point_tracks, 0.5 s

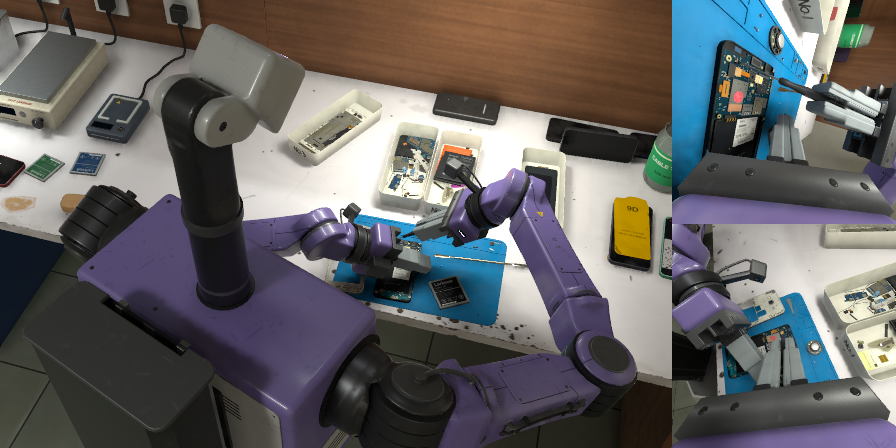R 158 11 1449, -65 26 71, 40 -69 61, 7. L 155 71 1448, 88 26 40, 47 -55 -69, 0. Base. Camera 1165, 0 -66 -75
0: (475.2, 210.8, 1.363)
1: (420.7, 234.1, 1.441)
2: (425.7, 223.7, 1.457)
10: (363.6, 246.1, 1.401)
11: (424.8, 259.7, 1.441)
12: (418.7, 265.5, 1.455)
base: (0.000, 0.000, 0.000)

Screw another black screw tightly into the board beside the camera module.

0: (474.4, 212.0, 1.366)
1: (420.7, 233.9, 1.445)
2: (424.4, 226.2, 1.458)
10: (363.6, 246.1, 1.400)
11: (424.9, 259.7, 1.441)
12: (418.7, 265.5, 1.455)
